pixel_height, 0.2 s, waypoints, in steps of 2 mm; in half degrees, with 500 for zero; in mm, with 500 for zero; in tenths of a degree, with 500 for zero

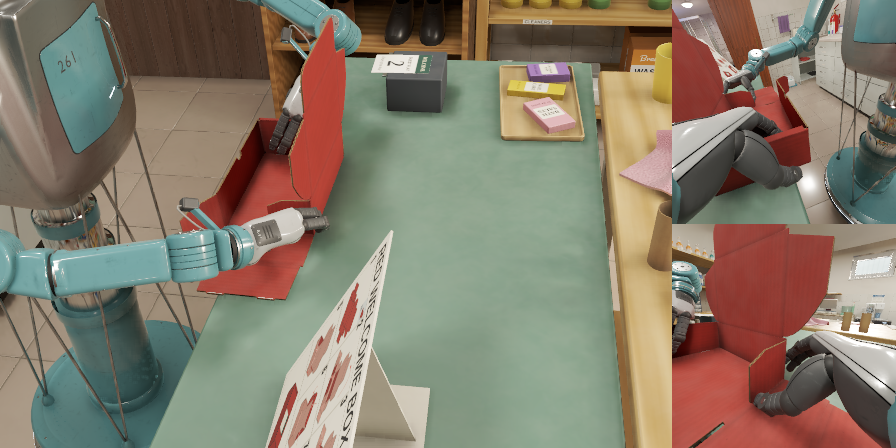R -127 810 1017, 17 68 71, 94 -32 8, 59, tips 27 12 124, 21 88 125, 5 85 125. L -165 797 1277, -49 87 3, 13 4 99, 31, tips 15 -24 124, 21 -70 125, 4 -70 125. Base. Camera 1690, -5 62 78, 100 7 0

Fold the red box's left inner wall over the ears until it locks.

R294233436499499499503t489495500i501498500m500500500 L278135450500502487499t499500500i500500501m500500500 B500500500
